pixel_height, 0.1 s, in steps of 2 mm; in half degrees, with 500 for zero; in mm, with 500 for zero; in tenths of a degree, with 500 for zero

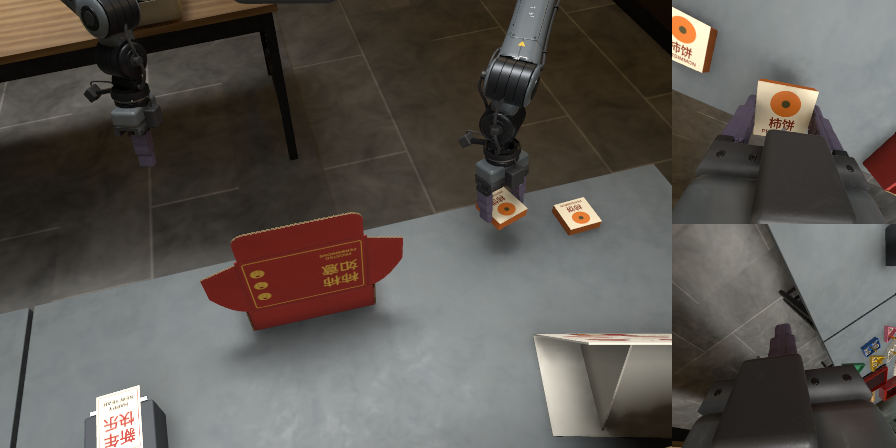R -438 770 810, -4 96 -27, -12 -28 -95, 0. L 274 914 764, 11 98 -18, -86 0 -51, 72. Base. Camera 1861, -6 78 63, 100 8 0

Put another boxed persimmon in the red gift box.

R146159545500500500501 L477210478501505500492 B500500500
